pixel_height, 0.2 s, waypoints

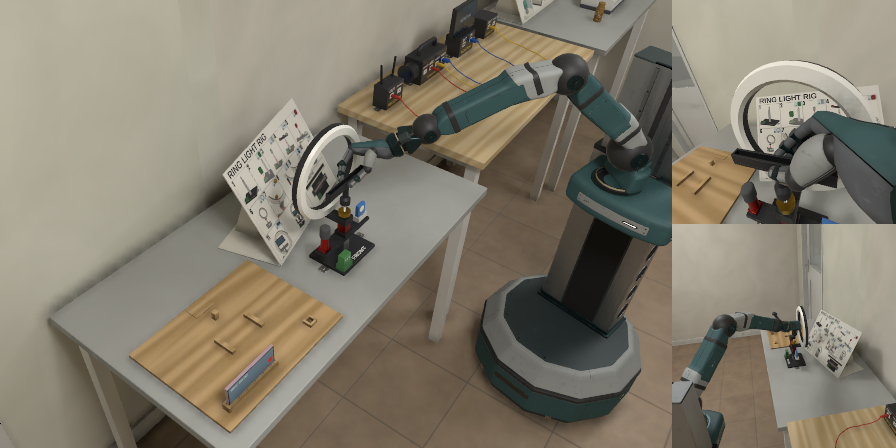R 55 912 1234, -48 65 -59, -81 -7 58, 10, tips 15 32 124, 20 58 125, 4 57 125. Base. Camera 1148, 2 65 76, 100 -3 0

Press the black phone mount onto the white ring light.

R346180233500500500490t502522492i500485494m501493497 B500500500
